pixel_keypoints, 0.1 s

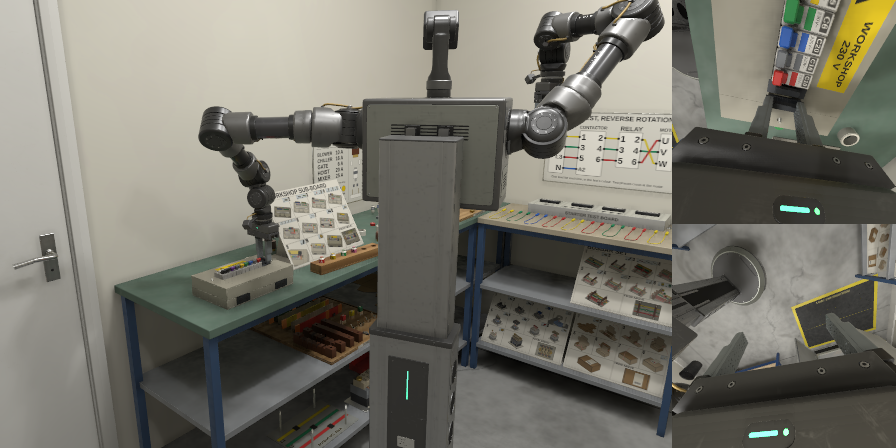R 651 -310 1565, 1 97 25, 76 -17 63, 110. L -244 111 1735, 1 97 25, -76 -16 63, 31. Base. Camera 635, -1 -97 -25

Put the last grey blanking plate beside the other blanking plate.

R713288500 L426501502426551496430553507 B500500500
